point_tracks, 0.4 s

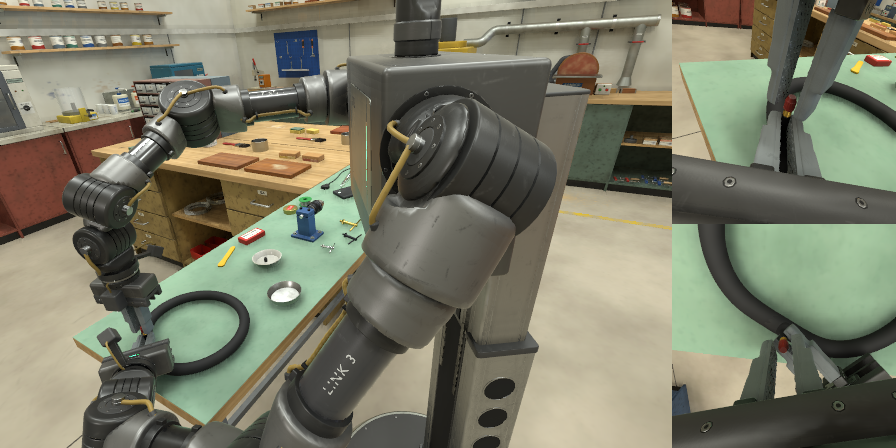R -400 210 727, 5 89 46, 99 2 -16, 17. L -396 242 735, -35 -16 92, 92 -22 31, 9. Base. Camera 568, -5 -89 -46
0: (121.3, 277.5, 0.672)
1: (132.6, 324.4, 0.730)
2: (148.6, 325.7, 0.724)
10: (135.5, 370.6, 0.625)
11: (152.6, 336.9, 0.740)
12: (137.6, 341.3, 0.731)
base: (0.000, 0.000, 0.000)

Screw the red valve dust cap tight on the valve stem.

0: (121.5, 277.6, 0.672)
1: (131.4, 329.8, 0.716)
2: (150.0, 320.3, 0.739)
10: (135.5, 370.6, 0.625)
11: (150.4, 337.5, 0.738)
12: (139.9, 340.6, 0.732)
